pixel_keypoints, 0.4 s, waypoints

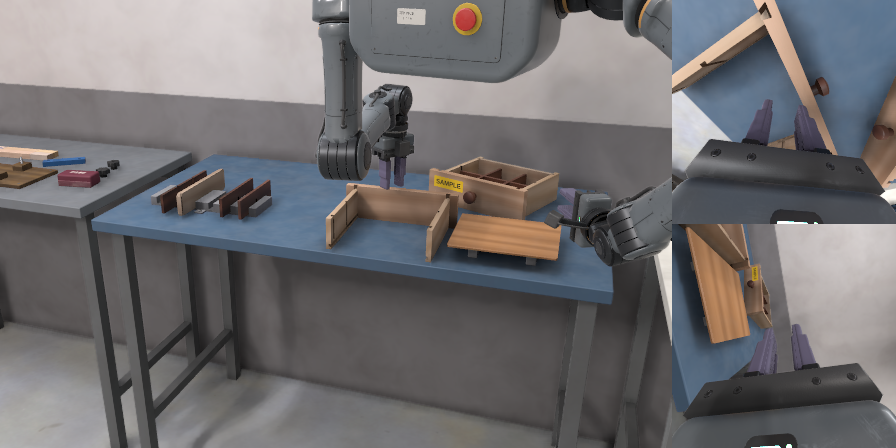R 453 -45 1339, -11 -36 93, -1 -93 -37, 24. L 140 -105 1719, 0 93 37, 83 -20 52, 33. Base. Camera 654, -1 -93 -37

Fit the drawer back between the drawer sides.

R757497500 L523363513528427517517435508 B500500500
